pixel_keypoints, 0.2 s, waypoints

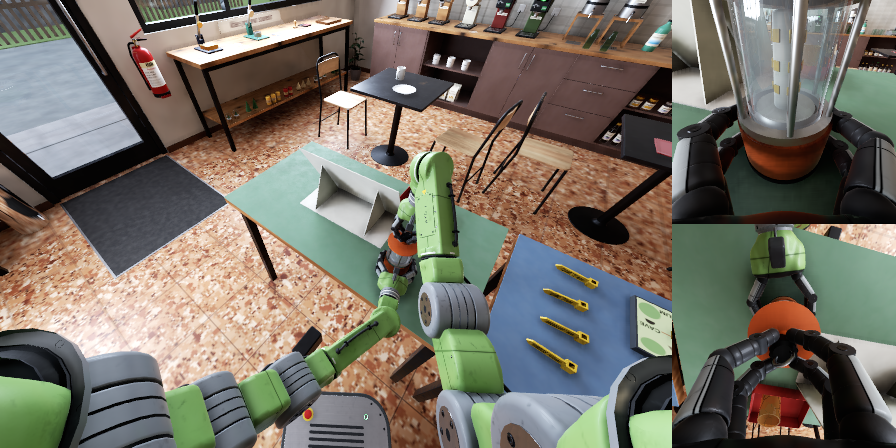R 221 36 744, 0 65 76, -91 -31 27, 6, tips 19 -12 145, 18 10 145, -18 12 146, -18 -12 146. L 221 132 858, 34 -56 75, 94 26 -23, 83, tips 18 51 147, 18 -48 147, -18 -49 147, -18 51 147. Base. Camera 771, 0 -65 -76

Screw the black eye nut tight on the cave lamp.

R579476500571518499567513501t500505498i500491496m500487495r500513495 L554592500572560502548548498t500477499i501539493m501539493r501457493 B500500500
